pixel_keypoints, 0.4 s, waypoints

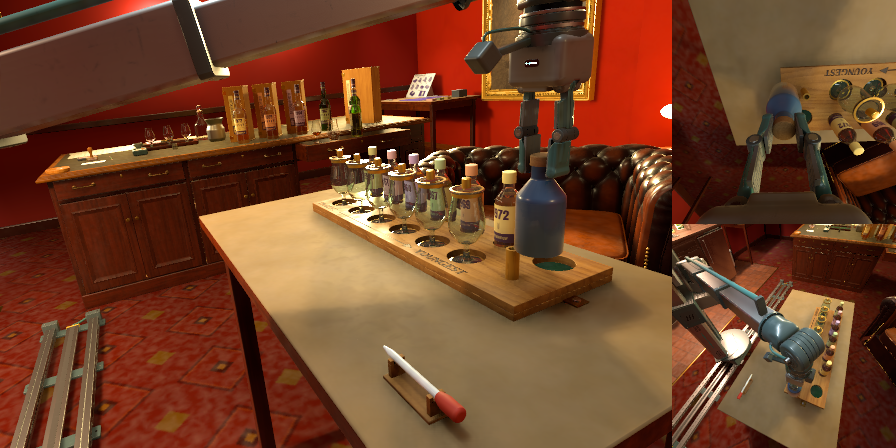R 242 -73 513, 9 95 31, -44 -25 87, 26. Base. Camera 309, -9 -95 -31

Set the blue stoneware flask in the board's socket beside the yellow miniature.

R727274658727414674714411624 B500500500
